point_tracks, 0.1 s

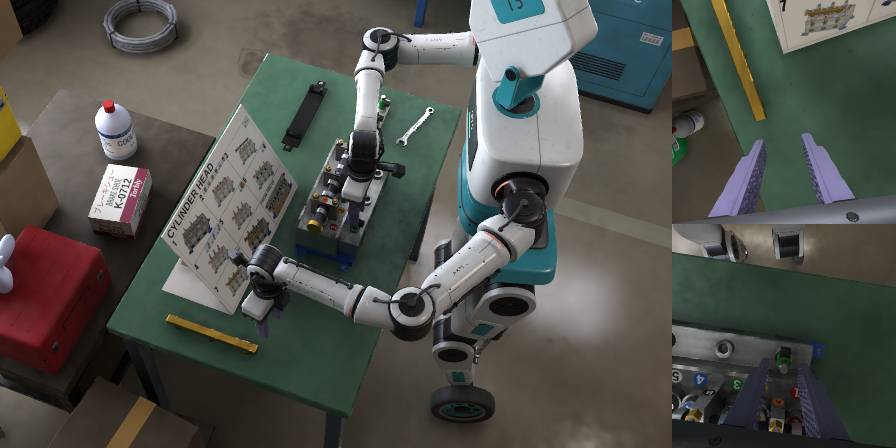R 49 -25 1911, -4 56 83, -34 77 -54, 34. L -147 222 1769, -4 55 83, 50 -71 49, 45. Base. Camera 2517, 4 -56 -83
0: (358.7, 183.0, 1.812)
1: (359.0, 204.2, 1.926)
2: (351.7, 221.4, 1.897)
10: (267.4, 296.3, 1.669)
11: (277.1, 310.8, 1.785)
12: (261.4, 333.0, 1.753)
base: (0.000, 0.000, 0.000)

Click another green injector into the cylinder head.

0: (360.0, 171.5, 1.797)
1: (360.5, 193.5, 1.911)
2: (353.0, 210.6, 1.882)
10: (267.4, 296.3, 1.669)
11: (277.1, 310.7, 1.784)
12: (261.4, 332.9, 1.753)
base: (0.000, 0.000, 0.001)
